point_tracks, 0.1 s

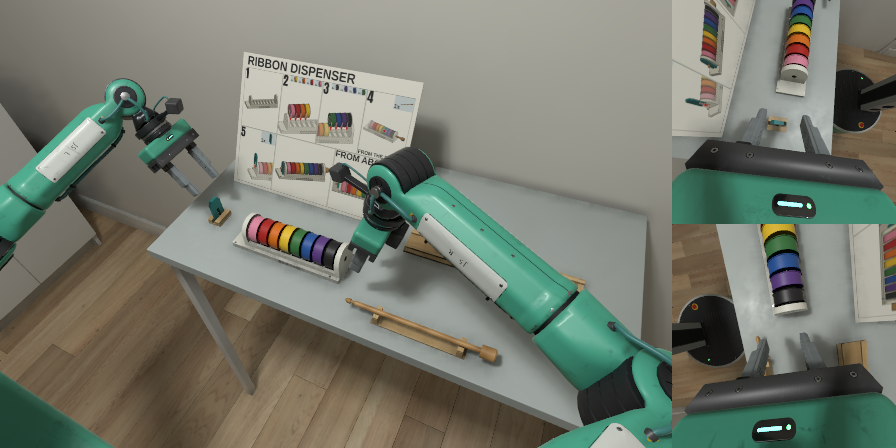R 48 52 765, -20 55 81, 45 -69 57, 46. L -278 -90 911, 60 71 36, -46 68 -58, 50. Base. Camera 695, -9 -68 -73
0: (381.4, 213.9, 0.668)
1: (354.1, 266.6, 0.746)
2: (369.7, 239.2, 0.784)
10: (159.2, 135.1, 0.867)
11: (191.1, 190.9, 0.890)
12: (212.4, 170.0, 0.931)
base: (0.000, 0.000, 0.000)

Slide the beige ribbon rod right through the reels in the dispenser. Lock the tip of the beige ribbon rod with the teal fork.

0: (412.4, 231.9, 0.644)
1: (375.8, 281.3, 0.723)
2: (390.7, 252.4, 0.761)
10: (159.7, 138.0, 0.872)
11: (191.3, 193.4, 0.896)
12: (212.4, 172.6, 0.936)
